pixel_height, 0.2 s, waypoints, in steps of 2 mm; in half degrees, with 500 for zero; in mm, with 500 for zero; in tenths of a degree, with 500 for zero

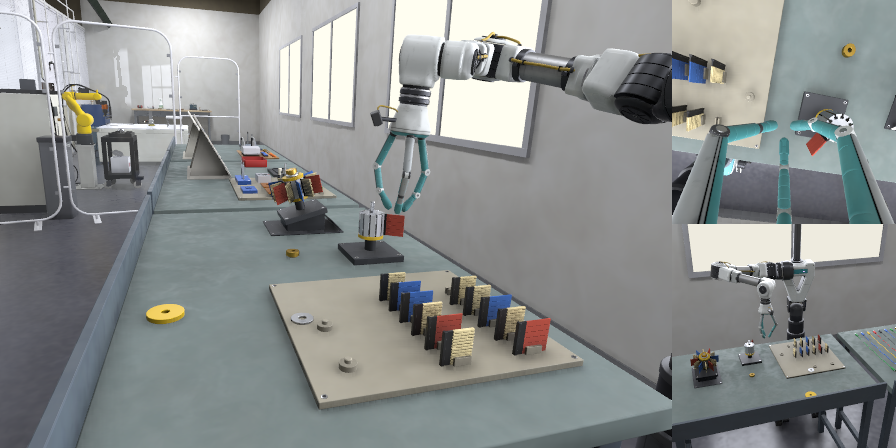R 133 197 916, -9 100 0, 3 0 100, 23, tips 0 -18 200, 15 9 199, -15 9 199. Base. Camera 1179, 1 25 97, 100 -4 0

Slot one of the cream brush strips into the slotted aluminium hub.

R396221485501480495499t500500500i500500500m500500500 B500500500
